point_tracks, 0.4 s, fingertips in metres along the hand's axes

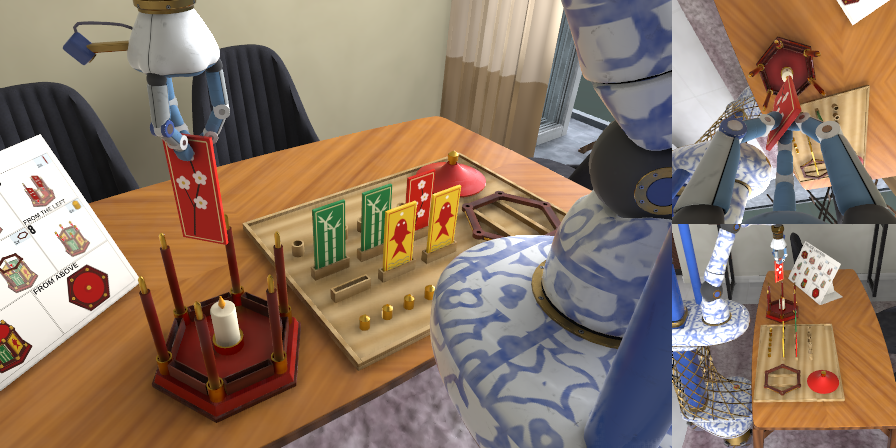R -168 -91 598, 0 83 56, 28 -54 80, 0, tips 0 -11 146, 4 5 145, -5 5 145. Base. Camera 1366, -1 -82 -57
0: (170.4, 36.4, 0.531)
1: (184.4, 147.6, 0.590)
2: (193.3, 140.2, 0.607)
3 thumb: (0.000, -0.011, 0.146)
4 index: (0.004, 0.005, 0.145)
5 middle: (-0.005, 0.005, 0.145)
base: (0.000, 0.000, 0.000)

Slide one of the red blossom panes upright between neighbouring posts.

0: (141.2, 97.9, 0.522)
1: (144.5, 212.3, 0.567)
2: (178.3, 189.6, 0.609)
3 thumb: (0.000, 0.018, 0.126)
4 index: (-0.026, -0.015, 0.113)
5 middle: (0.025, -0.014, 0.113)
